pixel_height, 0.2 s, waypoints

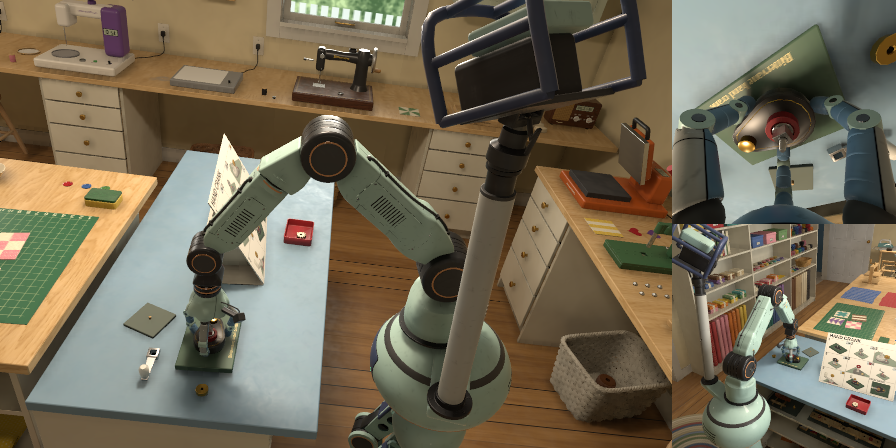R -188 920 857, 1 100 0, -86 1 -50, 70, tips 0 -44 147, 36 21 146, -38 21 146. Base. Camera 958, 7 55 83, 99 -12 0

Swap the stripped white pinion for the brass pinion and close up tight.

R208336039500499500499t500498500i501501500m499500501 B500500500
